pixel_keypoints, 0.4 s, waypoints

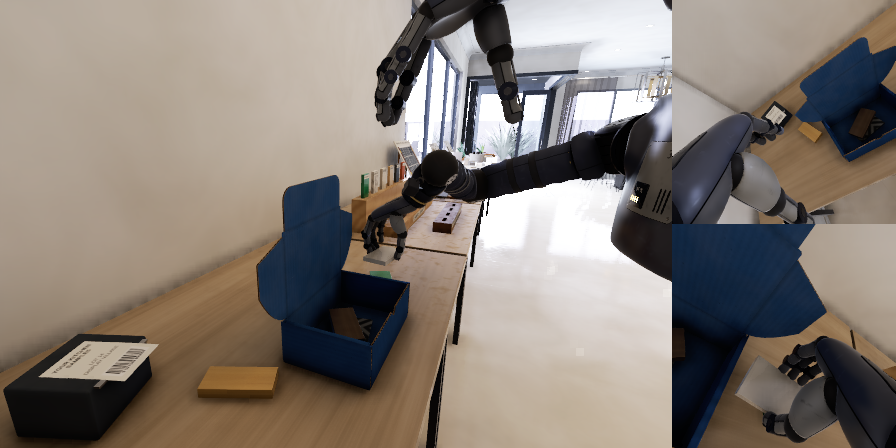R 109 62 771, -1 96 27, -84 -16 52, 49, tips 16 14 124, 21 78 126, 4 79 125, -12 78 122, -27 74 109. L 114 -113 340, 0 96 26, 92 10 -37, 96, tips 15 12 123, 21 -106 124, 4 -106 125, -13 -107 122, -28 -104 102. Base. Camera 1228, 0 -96 -26

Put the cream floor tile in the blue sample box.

R522480280534579295508571285t501524495i500486497m500492498r500497499l500500500 L622135500 B500500500
